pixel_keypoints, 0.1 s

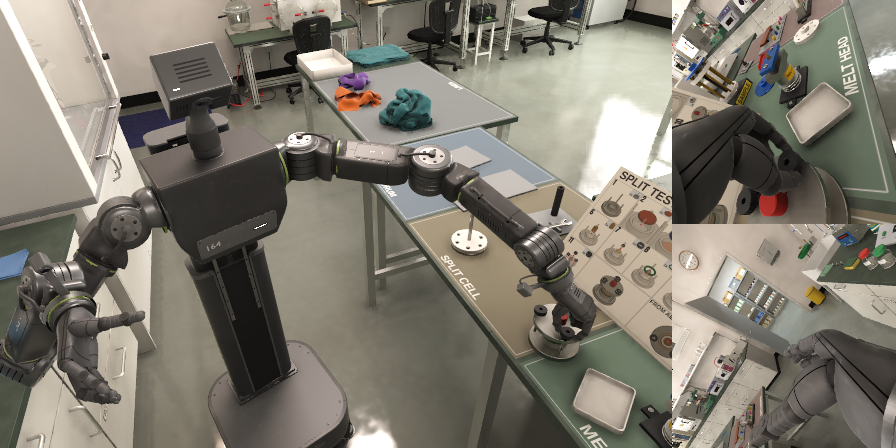R -274 164 558, 98 1 -22, -14 80 -59, 81, tips 13 -10 103, 18 89 104, 3 90 105, -11 90 102, -24 88 86. L 480 224 901, 8 79 60, -78 -32 53, 12, tips 10 -22 105, 15 -55 106, 6 -38 62, -8 -35 55, -18 -33 50. Base. Camera 852, -8 -79 -60

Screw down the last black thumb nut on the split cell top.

R209680500302636500269749500 L744600501724657497735663504t498484496i502515495m500500500r500500499l500500500 B500500500
